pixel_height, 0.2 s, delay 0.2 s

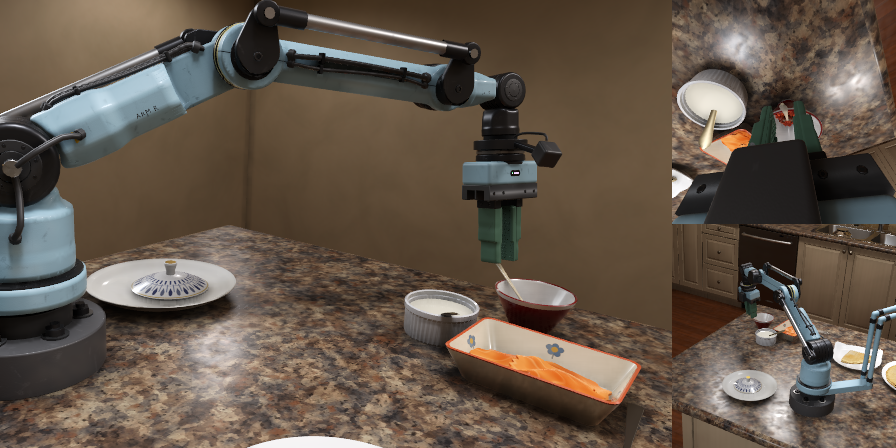R 239 213 783, 10 99 -14, 83 0 56, 24. Camera 309, 2 24 97, 100 -8 0

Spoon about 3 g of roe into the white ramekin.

R498254093496503498496
